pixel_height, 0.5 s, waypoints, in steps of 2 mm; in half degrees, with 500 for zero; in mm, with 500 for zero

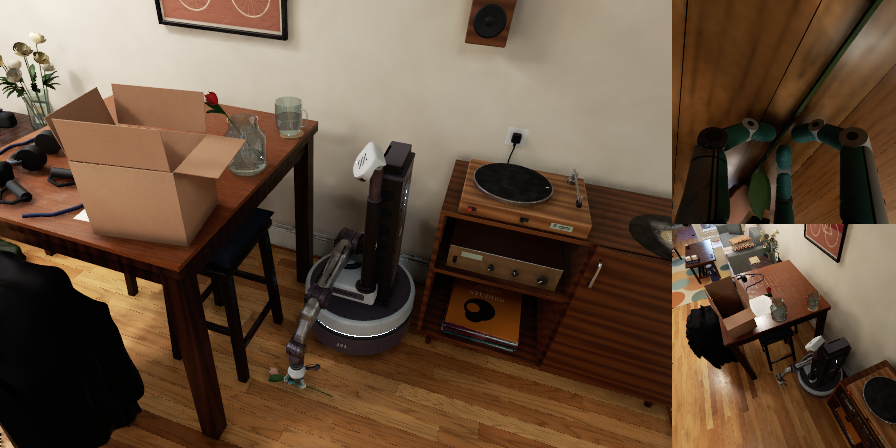R -114 1724 1176, 0 100 0, -38 0 -93, 18, tips 0 -16 111, 13 8 110, -13 8 110. Camera 1729, 2 59 81, 100 -3 0

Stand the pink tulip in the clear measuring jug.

R297383001499500500501t500502500i500501501m500500501
